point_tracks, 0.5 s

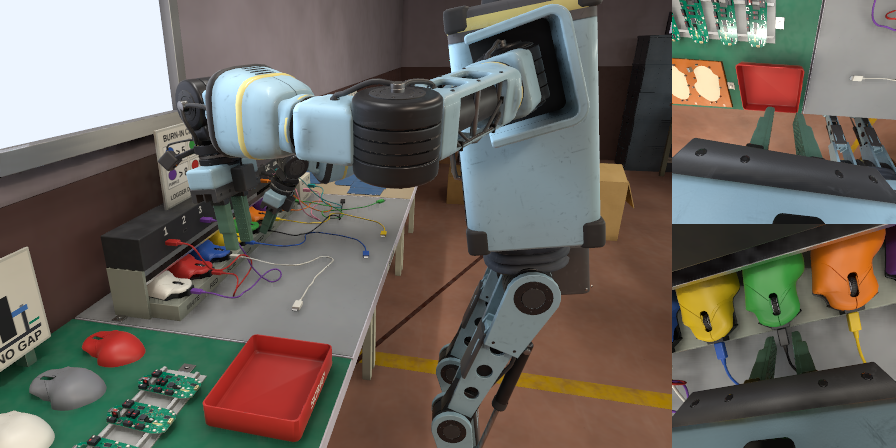R -194 8 1343, -38 82 42, 26 -34 90, 23. L -152 22 749, 15 95 29, 41 -33 85, 28. Base. Camera 526, -1 -94 -35
0: (279.8, 189.2, 1.293)
1: (262.5, 228.6, 1.324)
2: (268.5, 223.2, 1.363)
10: (221.0, 161.4, 0.714)
11: (246.3, 231.7, 0.770)
12: (228.6, 242.5, 0.729)
base: (0.000, 0.000, 0.000)

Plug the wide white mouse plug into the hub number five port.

0: (283.9, 183.0, 1.281)
1: (265.4, 223.3, 1.307)
2: (271.5, 217.2, 1.353)
